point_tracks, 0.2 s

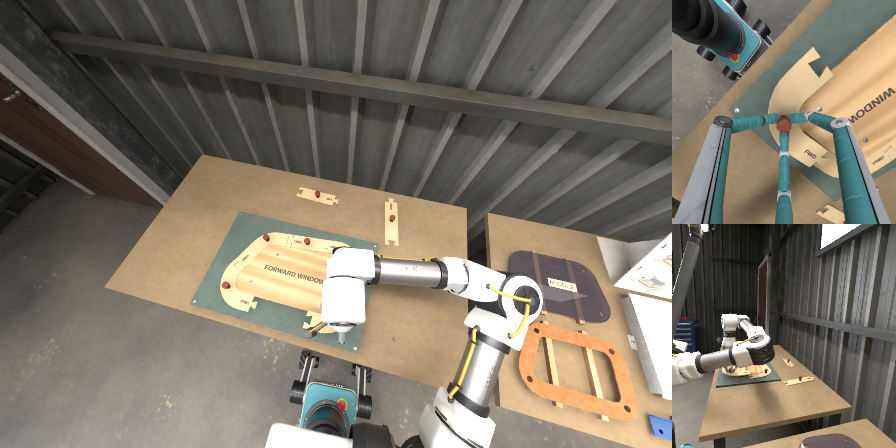R 12 278 669, -1 46 89, -5 -89 46, 11, tips 0 -12 198, 10 6 198, -10 6 198. Base. Camera 1632, 0 -48 -88
0: (340.0, 312.9, 0.562)
1: (339.3, 323.3, 0.662)
2: (338.7, 311.8, 0.676)
3: (0.000, -0.012, 0.198)
4: (0.010, 0.006, 0.198)
5: (-0.010, 0.006, 0.198)
base: (0.000, 0.000, 0.000)

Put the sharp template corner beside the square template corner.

0: (341.9, 314.9, 0.574)
1: (341.0, 322.8, 0.676)
2: (340.5, 315.6, 0.685)
3: (0.000, -0.004, 0.195)
4: (-0.005, 0.000, 0.192)
5: (0.005, -0.001, 0.192)
